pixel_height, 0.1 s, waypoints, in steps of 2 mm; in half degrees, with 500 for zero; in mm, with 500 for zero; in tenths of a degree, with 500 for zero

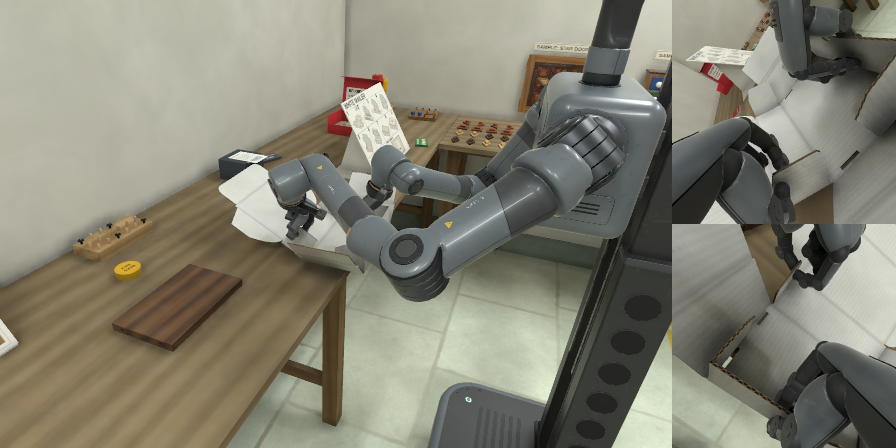R 94 584 984, 31 94 -13, -87 33 37, 0, tips 17 27 122, 23 41 122, 6 43 122, -13 48 121. L -87 549 963, -25 96 11, -37 1 -93, 0, tips 16 -35 107, 24 -51 110, 6 -45 64, -13 -42 57. Base. Camera 1395, 1 47 88, 100 -2 0

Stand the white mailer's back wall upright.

R367243406499501500500t504529488i499486492m500491494r500500500 L310239420513500532500t503486493i499514488m500500500r500501501 B500500500
